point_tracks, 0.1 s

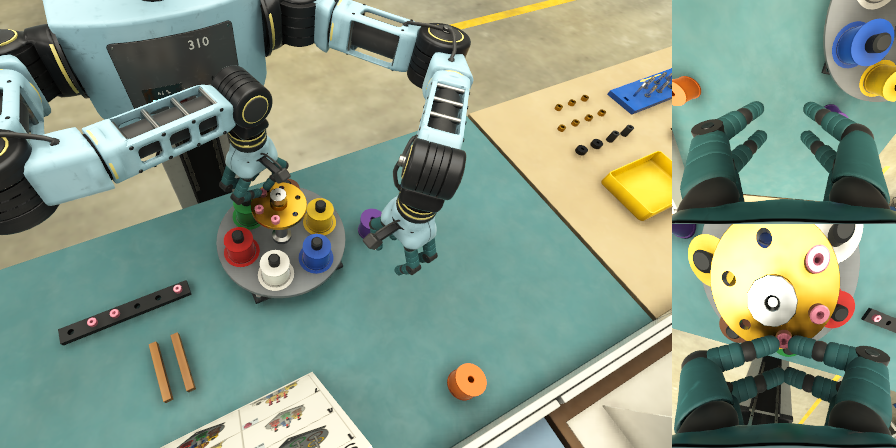R -151 -66 760, -7 53 84, -68 59 -43, 6, tips 19 -11 108, 19 11 107, -19 6 108, -19 -6 108. L 106 47 694, -8 53 84, -59 -71 39, 40, tips 19 28 131, 19 -29 131, -19 -28 131, -19 28 131. Base. Camera 783, 7 -53 -84
0: (248.6, 144.7, 0.659)
1: (261.1, 184.8, 0.766)
2: (250.4, 192.5, 0.754)
3: (0.019, -0.011, 0.108)
4: (0.019, 0.011, 0.107)
5: (-0.019, 0.006, 0.108)
6: (-0.019, -0.006, 0.108)
10: (412.6, 211.9, 0.593)
11: (385.0, 237.6, 0.706)
12: (407.4, 262.8, 0.682)
13: (0.019, 0.028, 0.131)
14: (0.019, -0.029, 0.131)
15: (-0.019, -0.028, 0.131)
16: (-0.019, 0.028, 0.131)
base: (0.000, 0.000, 0.000)

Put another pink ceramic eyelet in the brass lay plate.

0: (248.6, 144.1, 0.658)
1: (260.6, 184.7, 0.765)
2: (251.0, 191.6, 0.754)
3: (0.019, -0.011, 0.107)
4: (0.019, 0.010, 0.106)
5: (-0.019, 0.004, 0.107)
6: (-0.019, -0.003, 0.106)
10: (412.4, 211.8, 0.593)
11: (384.9, 237.5, 0.706)
12: (407.4, 262.7, 0.682)
14: (0.019, -0.028, 0.131)
